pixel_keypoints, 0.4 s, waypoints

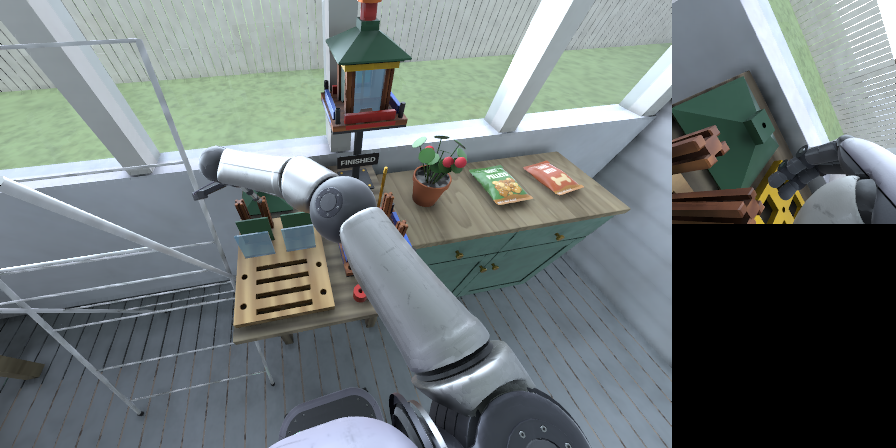R -213 -84 677, 25 57 78, -19 -76 62, 32, tips 13 17 105, 20 61 105, 6 62 105, -8 34 55. Base. Head -15 51. Camera 1440, 0 -63 -78

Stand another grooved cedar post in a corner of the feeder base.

R402418539425472539425456530t500500500i500500500m500499500r500500499 B500500500
